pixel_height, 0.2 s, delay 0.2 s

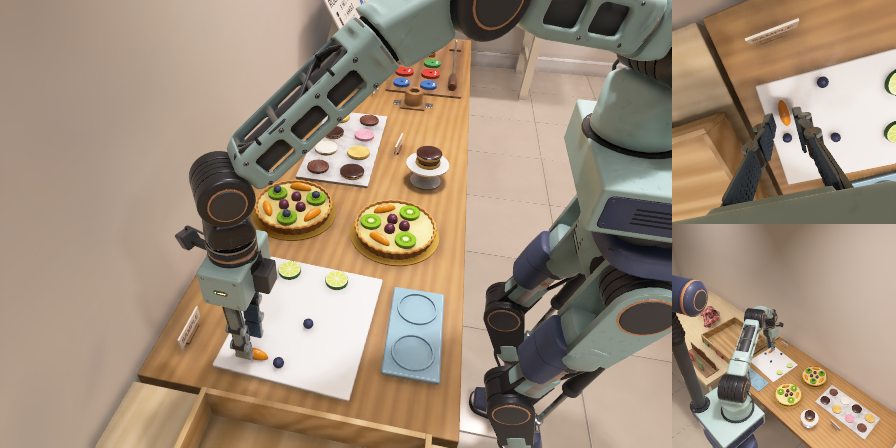R -128 622 458, 0 100 1, 26 -1 97, 29. Base. Camera 678, 0 65 76, 100 -1 0

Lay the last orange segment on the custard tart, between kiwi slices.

R250345032500498499500 B500500500
